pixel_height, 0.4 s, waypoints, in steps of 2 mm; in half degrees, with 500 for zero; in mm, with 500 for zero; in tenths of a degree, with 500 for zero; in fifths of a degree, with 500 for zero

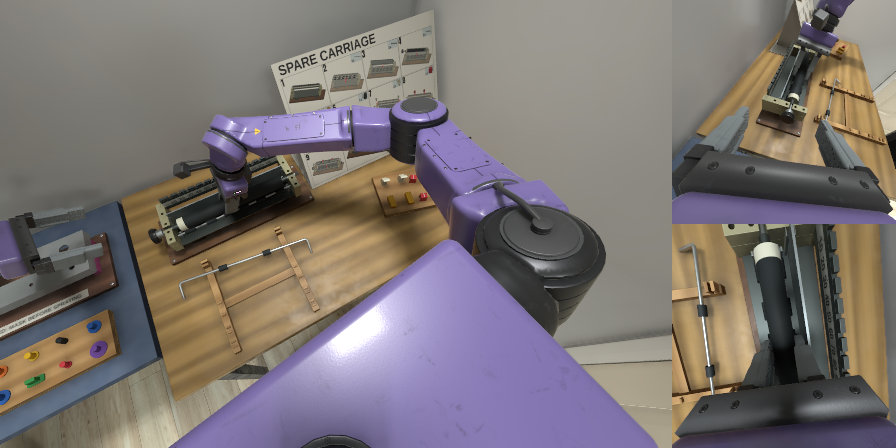R -260 617 376, -31 95 -6, -49 -11 87, 30. L -489 526 253, 67 50 55, 63 0 -77, 94. Base. Head -36 63. Camera 1498, 0 89 46, 100 0 0

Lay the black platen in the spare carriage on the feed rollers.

R227201440500500500515 L085231486 B500500500
